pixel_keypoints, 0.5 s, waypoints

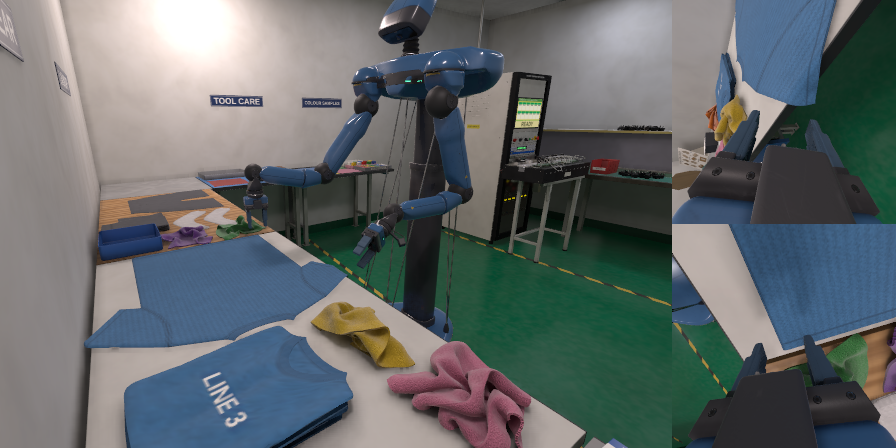R -341 1 1479, 1 96 29, -91 12 -39, 55. L 81 115 1158, -58 69 -43, 21 64 74, 67. Base. Camera 1278, -1 -96 -29

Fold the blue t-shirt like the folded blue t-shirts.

R417466508427503508412506508 L543531519523571509518547529 B500500500
